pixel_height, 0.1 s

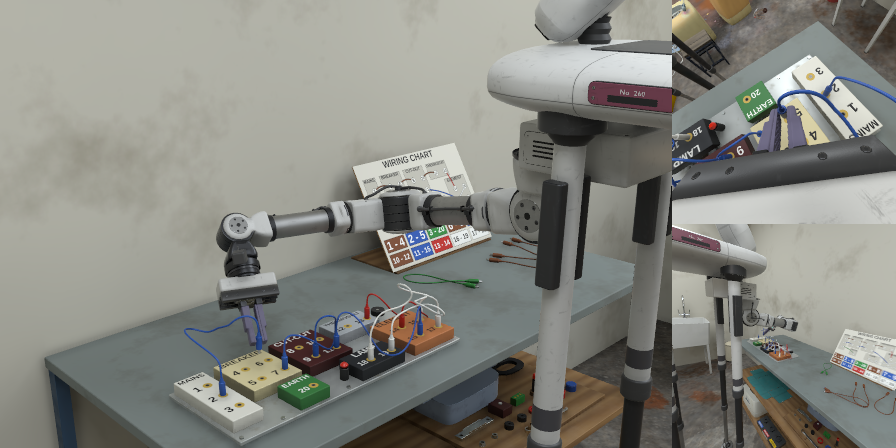R -160 658 1404, 23 71 -67, -94 -1 -34, 10. Base. Camera 772, -1 30 95, 100 2 0

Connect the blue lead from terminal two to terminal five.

R258351083500500500490 B500500500
